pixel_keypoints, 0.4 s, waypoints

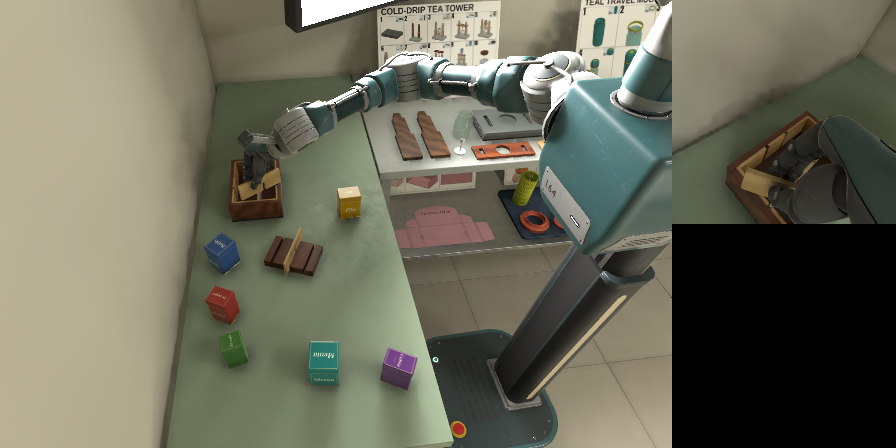R -201 -100 996, -28 77 57, -54 -62 57, 0, tips 15 39 124, 24 53 126, 6 55 125, -9 41 57, -21 41 52. Base. Camera 787, 0 -67 -74

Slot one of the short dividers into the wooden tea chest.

R419352544410413553409408549t502513496i497494498m499495498r499503498l500501498 B500500500
